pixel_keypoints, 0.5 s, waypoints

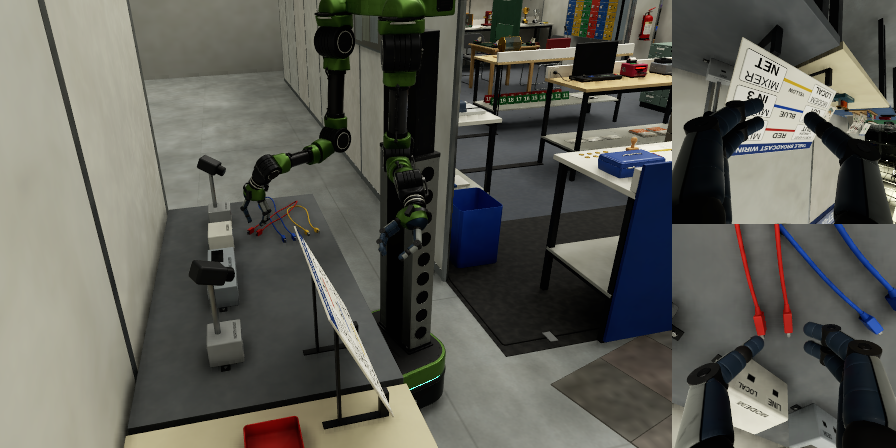R -314 -15 2028, 1 92 38, 91 15 -39, 44, tips 0 -31 145, 12 29 147, -12 29 147. L 154 76 1392, -51 80 -33, 77 26 -58, 44, tips 0 31 145, 12 -30 146, -12 -30 147. Base. Camera 899, -3 -91 -42

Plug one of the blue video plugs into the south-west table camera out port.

R418451500414492499426495501t500501500i500501500m500501500 L577490502568547500545536504t500500500i500500500m500500500 B500501500
